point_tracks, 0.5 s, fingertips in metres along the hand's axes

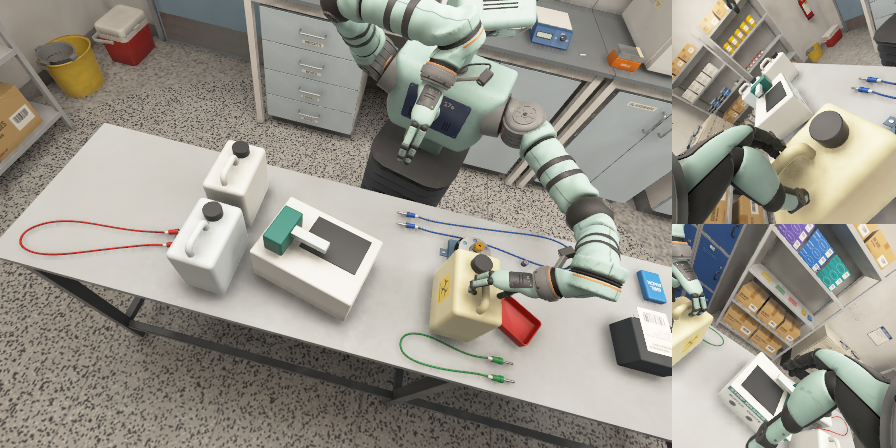R 158 -163 683, -11 52 85, -48 72 -50, 81, tips 13 -10 103, 20 89 104, 5 90 105. L 330 148 733, -11 52 85, 97 25 -2, 44, tips 13 -11 104, 20 -68 105, 5 -68 105. Base. Camera 853, 11 -52 -85
0: (433.9, 92.2, 0.581)
1: (421.7, 128.1, 0.708)
2: (403.3, 158.0, 0.658)
3 thumb: (0.013, -0.010, 0.103)
4 index: (0.020, 0.089, 0.104)
5 middle: (0.005, 0.090, 0.105)
10: (518.9, 268.7, 0.631)
11: (501.6, 294.7, 0.732)
12: (472.6, 287.1, 0.734)
13 thumb: (0.013, -0.011, 0.104)
14 index: (0.020, -0.068, 0.105)
15 middle: (0.005, -0.068, 0.105)
base: (0.000, 0.000, 0.000)

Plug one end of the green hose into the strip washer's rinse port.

0: (433.8, 92.1, 0.581)
1: (421.6, 128.0, 0.708)
2: (403.2, 157.8, 0.658)
10: (518.5, 268.8, 0.632)
11: (498.8, 294.1, 0.733)
12: (474.8, 287.8, 0.734)
13 thumb: (0.013, -0.017, 0.104)
14 index: (0.020, -0.062, 0.105)
15 middle: (0.005, -0.063, 0.105)
